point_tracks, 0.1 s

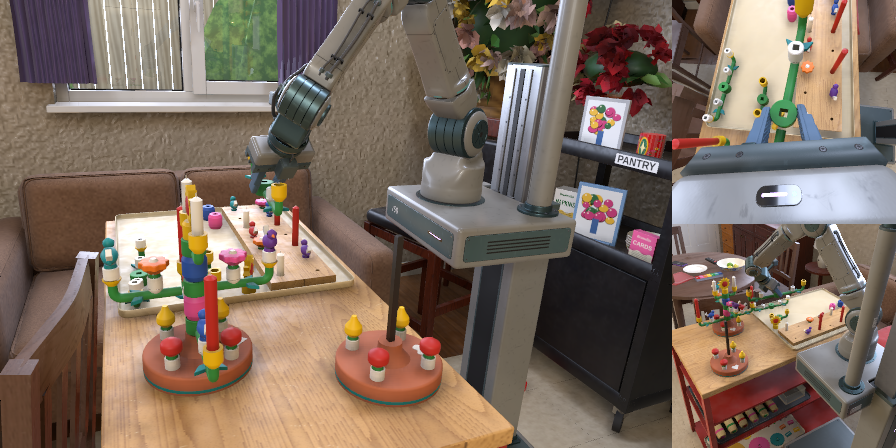R -136 -75 1009, -38 53 76, 85 -12 51, 35. Base. Camera 493, 4 -95 -32
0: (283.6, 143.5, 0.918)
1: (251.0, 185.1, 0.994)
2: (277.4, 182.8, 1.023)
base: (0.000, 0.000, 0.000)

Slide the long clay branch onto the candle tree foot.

0: (308.7, 140.6, 0.871)
1: (274.3, 184.4, 0.948)
2: (296.3, 182.3, 0.972)
